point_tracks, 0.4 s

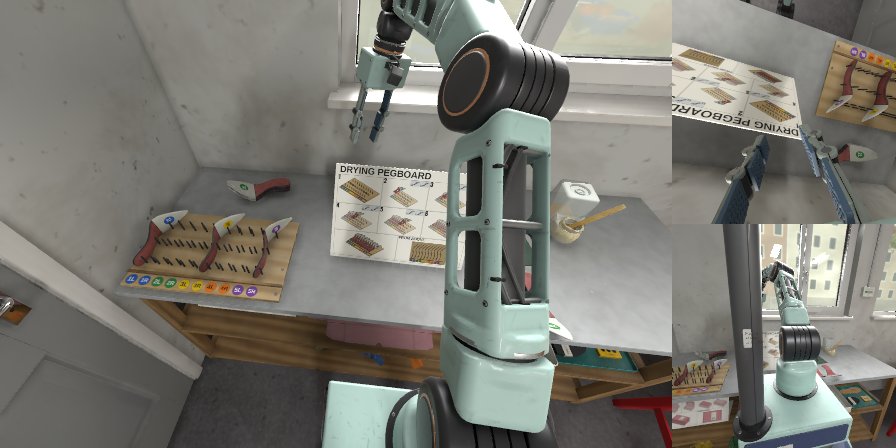R 74 -230 696, -17 67 72, -91 17 -38, 46. Base. Head 6 49. Camera 756, 0 -66 -75
0: (377.7, 83.1, 0.610)
1: (375.4, 131.7, 0.708)
2: (352.8, 133.0, 0.683)
base: (0.000, 0.000, 0.000)
head: (0.101, 0.852)

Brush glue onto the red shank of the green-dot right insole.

0: (377.6, 83.0, 0.610)
1: (375.3, 131.7, 0.708)
2: (352.7, 132.9, 0.683)
base: (0.002, -0.063, 0.000)
head: (0.098, 0.850)
